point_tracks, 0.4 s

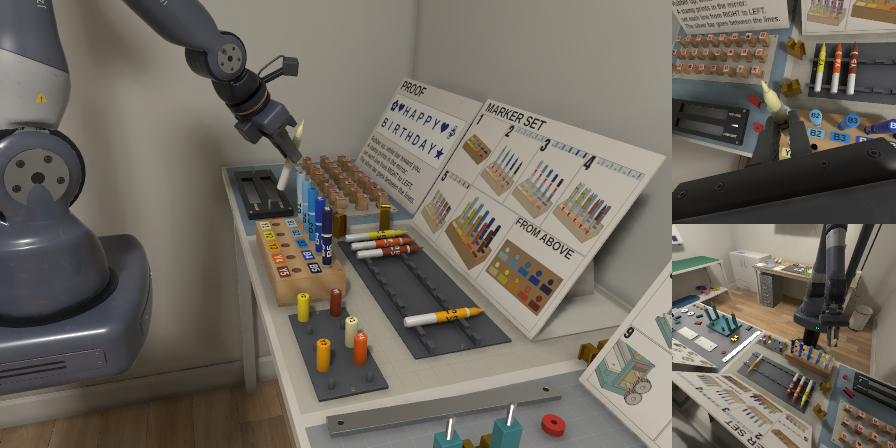R -81 -126 897, 42 53 73, 65 39 -66, 14. Base. Camera 441, 2 -91 -41
0: (253.1, 104.3, 0.809)
1: (284.0, 149.2, 0.908)
2: (295.1, 154.9, 0.886)
base: (0.000, 0.000, 0.000)

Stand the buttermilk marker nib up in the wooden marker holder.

0: (230.9, 146.9, 0.822)
1: (272.6, 174.1, 0.923)
2: (280.0, 177.0, 0.911)
